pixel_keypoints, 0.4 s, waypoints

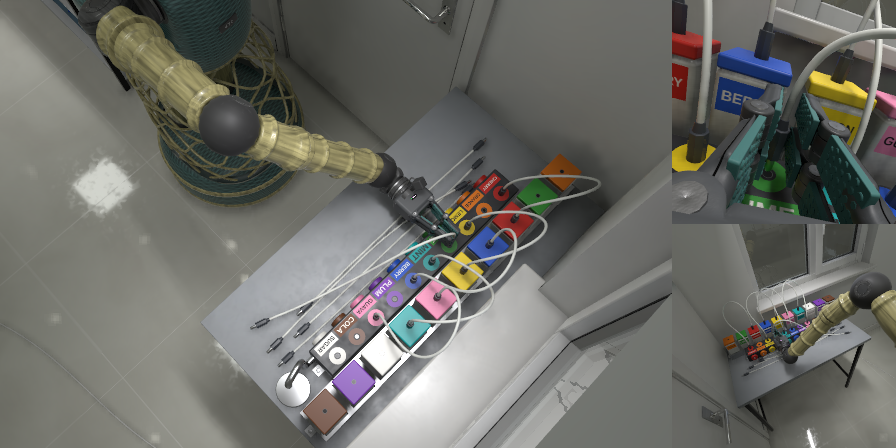R 268 24 1575, 70 68 -23, -71 67 -21, 14. Base. Camera 1630, -2 -32 -95

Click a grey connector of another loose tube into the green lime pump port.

R574468511613513510607522512 B500500500
